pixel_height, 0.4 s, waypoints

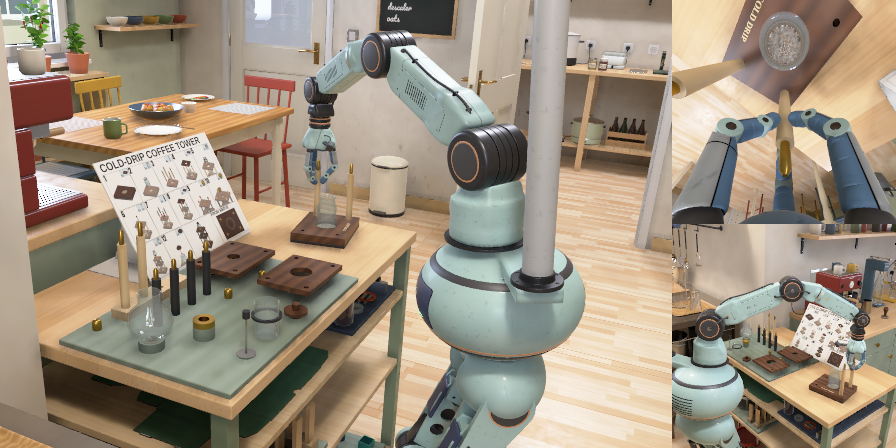R -28 518 1853, 0 100 0, -99 0 16, 11, tips 0 -13 145, 13 7 145, -12 7 145. Base. Camera 657, 1 33 94, 100 -4 0

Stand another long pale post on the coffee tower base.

R317178139500500500511t500492501i506504501m494504501 B500500500
